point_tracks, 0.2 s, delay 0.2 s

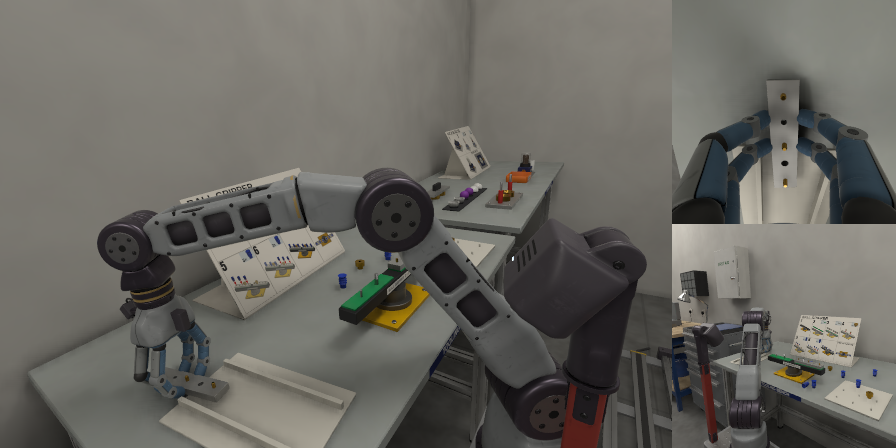R -263 261 593, 13 95 29, 39 -32 86, 26, tips 18 -21 146, 18 21 146, -18 21 146, -18 -21 146. Base. Camera 424, -8 -95 -30
0: (160.3, 315.3, 0.559)
1: (169.0, 387.0, 0.573)
2: (190.1, 368.0, 0.613)
3: (0.018, -0.021, 0.146)
4: (0.018, 0.021, 0.146)
5: (-0.018, 0.021, 0.146)
6: (-0.018, -0.021, 0.146)
base: (0.000, 0.000, 0.000)

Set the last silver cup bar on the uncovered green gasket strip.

0: (161.5, 301.4, 0.554)
1: (174.0, 370.7, 0.575)
2: (187.7, 358.6, 0.602)
3: (0.018, 0.006, 0.134)
4: (0.018, -0.015, 0.127)
5: (-0.018, -0.014, 0.127)
6: (-0.018, 0.014, 0.128)
